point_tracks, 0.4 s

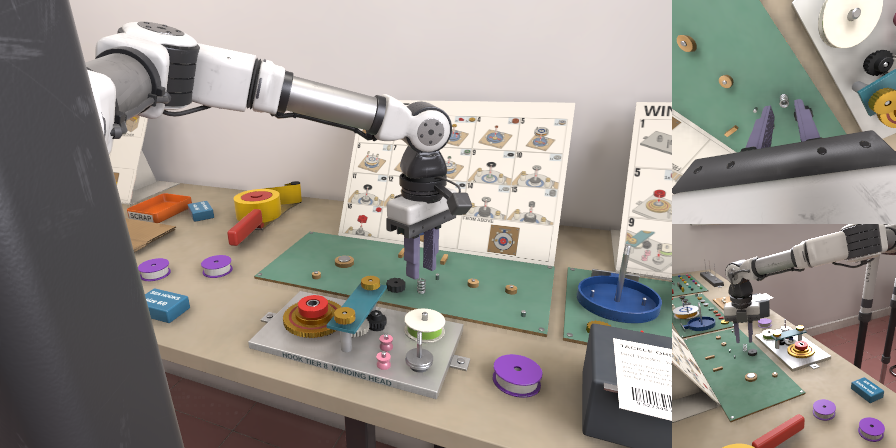R 137 68 773, 5 92 38, -77 28 -58, 30. Base. Camera 411, -5 -92 -38
0: (421.6, 194.6, 0.727)
1: (430.5, 260.1, 0.787)
2: (409.8, 270.4, 0.758)
base: (0.000, 0.000, 0.000)

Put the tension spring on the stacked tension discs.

0: (422.3, 204.7, 0.732)
1: (431.1, 269.0, 0.793)
2: (410.6, 279.6, 0.764)
